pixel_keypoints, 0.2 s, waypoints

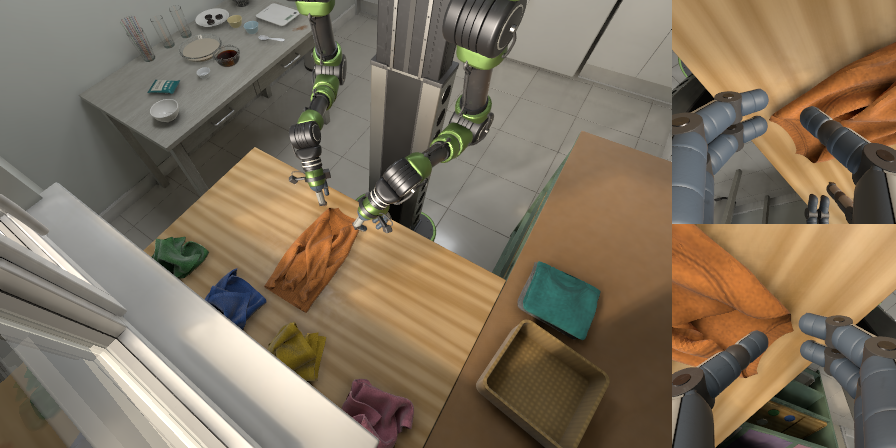R -41 -89 1175, 19 50 84, -10 -84 53, 23, tips 0 -21 145, 12 20 146, -12 20 146. L 106 4 1061, 2 42 91, -92 36 -15, 24, tips 0 21 146, 12 -20 146, -12 -20 147. Base. Camera 1833, -7 -53 -85

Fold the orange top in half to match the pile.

R482432516490474512489455516t500500500i500500500m500500500 L529463545522491543532486540t500499499i500500500m500500500 B500500500
